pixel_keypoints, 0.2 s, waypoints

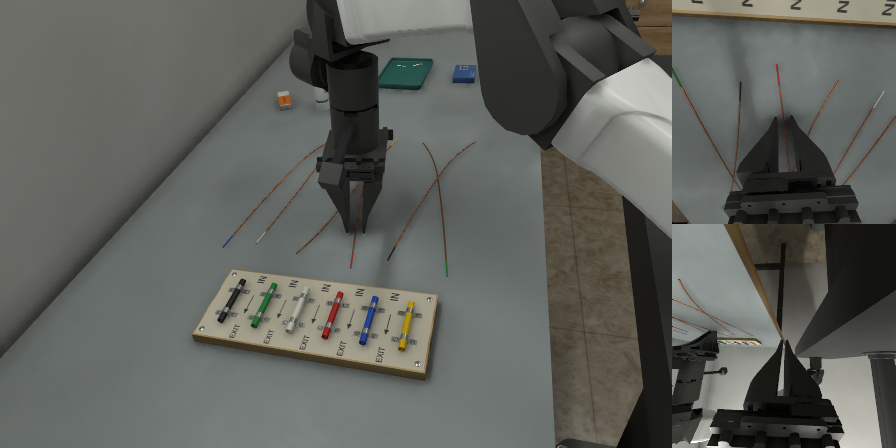R 330 -158 691, -22 97 -11, 90 16 -40, 4. L 24 -1 651, 7 79 62, -99 -3 15, 18. Camera 1214, -10 -78 -61

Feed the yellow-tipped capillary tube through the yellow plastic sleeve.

R759198500735321500754323500 L514372501505497499532499500
